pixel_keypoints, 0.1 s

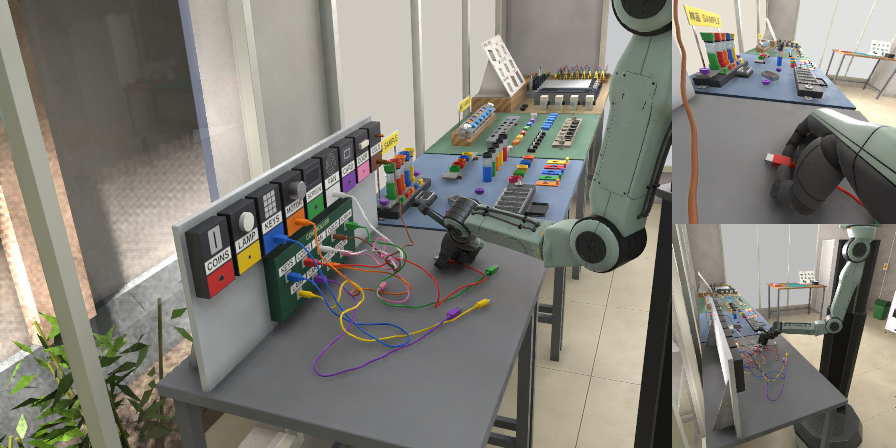R 280 101 1607, -28 73 62, 65 -33 68, 3, tips 23 39 128, 24 71 131, 8 52 90, -13 48 80. Base. Camera 1550, -8 -93 -36

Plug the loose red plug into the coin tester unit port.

R627508500607560502609557499t501505498i501494496m500500498r500500498
